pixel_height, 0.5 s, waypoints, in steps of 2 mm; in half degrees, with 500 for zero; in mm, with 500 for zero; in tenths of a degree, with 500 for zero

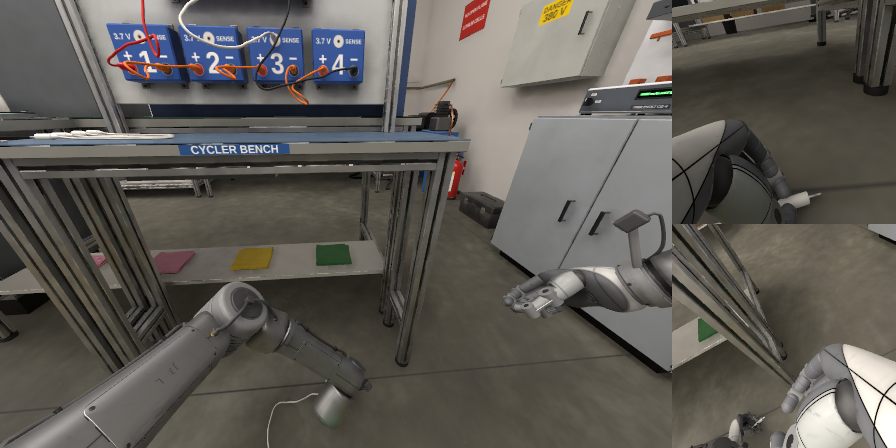R 313 311 297, -82 58 -1, 34 50 80, 10, tips 17 32 122, 18 70 124, 7 47 80, -11 44 72. L 45 794 432, 39 91 16, 37 0 -93, 0, tips 17 -35 122, 20 -55 122, 7 -47 68, -11 -46 60. Base. Camera 805, 0 44 90, 100 0 0

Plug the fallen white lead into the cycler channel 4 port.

R509306247500500500499t500500500i500500500m500500500r500500499 L350382035t501484494i503514491m500498498r500500499
